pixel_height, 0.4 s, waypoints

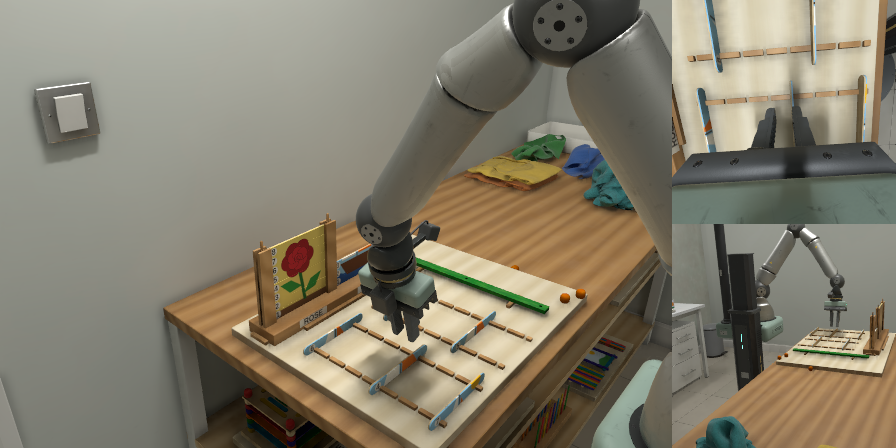R 103 512 736, 19 96 21, 73 0 -68, 20. Base. Camera 593, -1 40 92, 100 2 0

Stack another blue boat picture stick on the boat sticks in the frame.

R406339072500500500500 B500500500
